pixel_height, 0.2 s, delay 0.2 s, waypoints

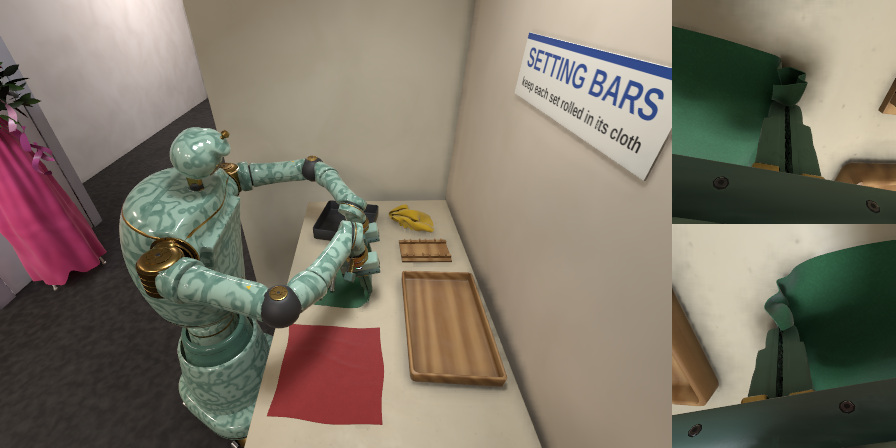R 58 754 731, 24 97 -2, -97 24 7, 2. L 72 755 880, 24 97 -2, 97 -24 -6, 2. Base. Camera 786, -3 57 82, 100 5 0

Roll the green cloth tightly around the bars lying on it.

R370288026499500496501 L371256026500499493501 B500500500
